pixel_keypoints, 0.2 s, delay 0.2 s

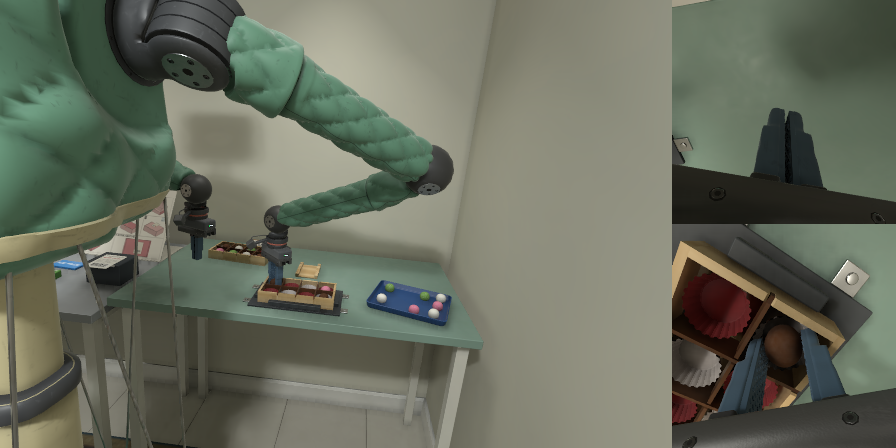R -200 186 1191, -9 96 25, -65 -25 72, 29. L -431 97 1128, -9 96 25, -90 -19 40, 2. Base. Camera 541, 9 -96 -26

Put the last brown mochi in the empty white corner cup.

R440531500444588497434578503 L361489500358544502365547498 B500500500
